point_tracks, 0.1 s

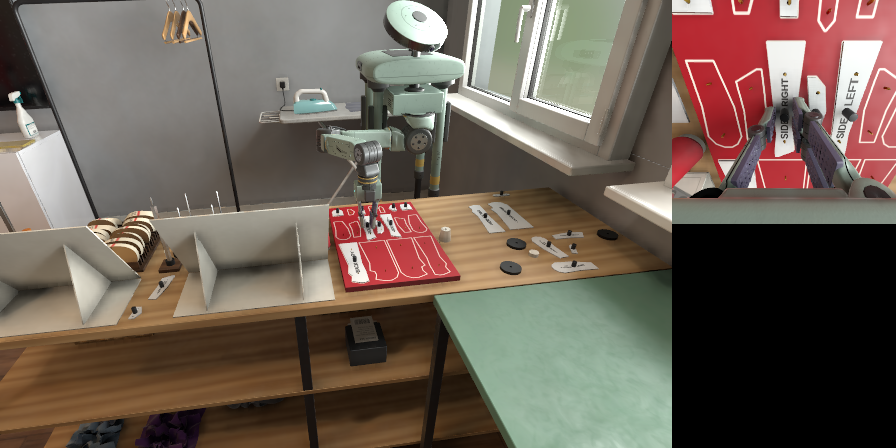R 107 -7 1281, 4 87 49, 99 -9 8, 21. Base. Camera 666, -4 -87 -49
0: (366.5, 188.8, 1.221)
1: (360.4, 221.4, 1.279)
2: (372.3, 220.4, 1.282)
base: (0.000, 0.000, 0.000)

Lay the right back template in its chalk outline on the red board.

0: (366.6, 186.7, 1.218)
1: (360.4, 219.5, 1.275)
2: (372.3, 218.4, 1.279)
